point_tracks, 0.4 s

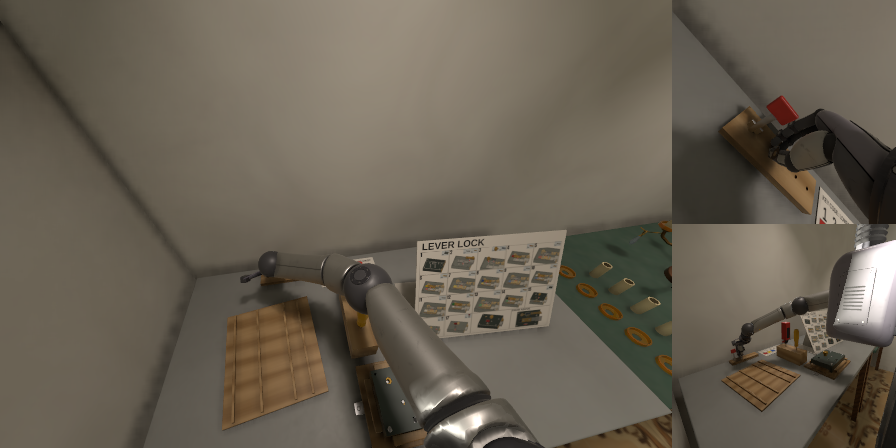R -200 170 784, 0 73 69, -17 -68 72, 2, tips 13 32 104, 19 47 105, 5 48 105, -8 34 52. Base. Camera 1512, 0 -73 -68
0: (271.3, 249.4, 0.702)
1: (278.0, 274.3, 0.776)
2: (278.0, 269.0, 0.792)
3: (0.013, 0.032, 0.104)
4: (0.019, 0.047, 0.105)
5: (0.005, 0.048, 0.105)
6: (-0.008, 0.034, 0.052)
base: (0.000, 0.000, 0.000)

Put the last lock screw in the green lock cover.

0: (270.4, 245.8, 0.687)
1: (277.2, 271.3, 0.762)
2: (277.4, 266.4, 0.776)
3: (0.012, 0.035, 0.103)
4: (0.019, 0.045, 0.105)
5: (0.005, 0.047, 0.104)
6: (-0.008, 0.035, 0.051)
